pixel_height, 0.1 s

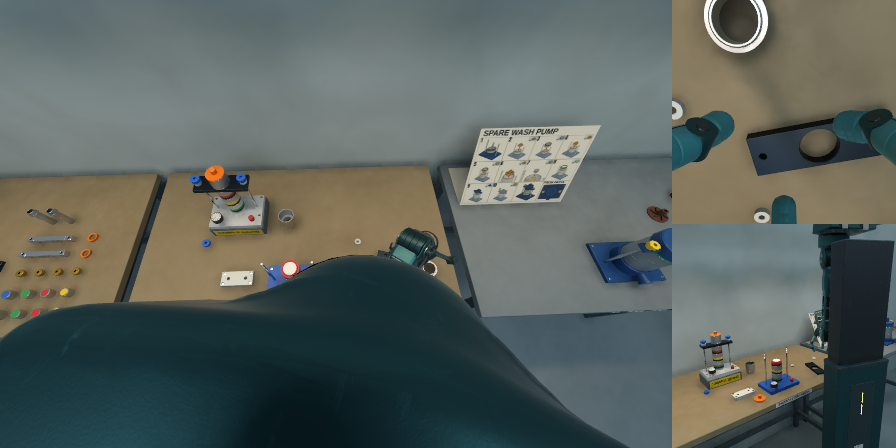R 234 776 258, -1 100 0, -83 -1 -56, 75, tips 0 -46 152, 39 23 152, -40 23 152. Base. Camera 892, 0 89 45, 100 0 0

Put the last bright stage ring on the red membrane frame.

R420262090500511498501t500500500i500500500m500500500 B500500500
